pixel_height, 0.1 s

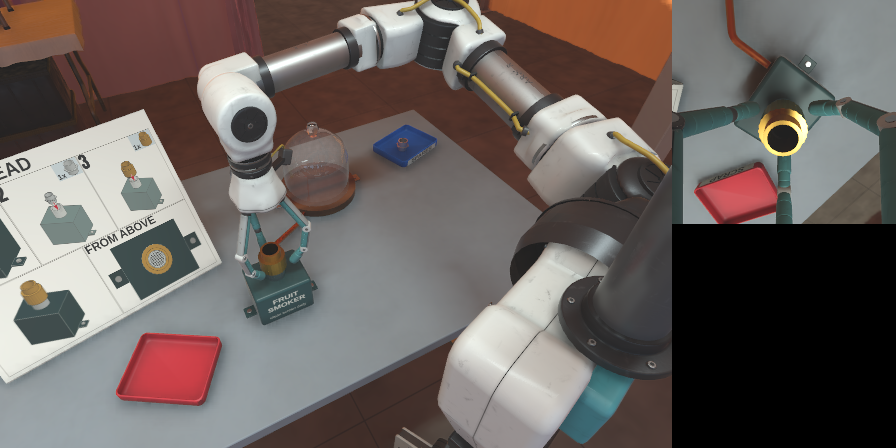R -134 563 477, 0 100 0, 54 0 -84, 58, tips 0 -35 199, 31 18 200, -31 18 200. Base. Camera 688, -3 71 70, 100 4 0

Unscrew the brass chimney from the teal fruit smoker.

R272258124500575500501t500500500i500500500m499501500 B500500500
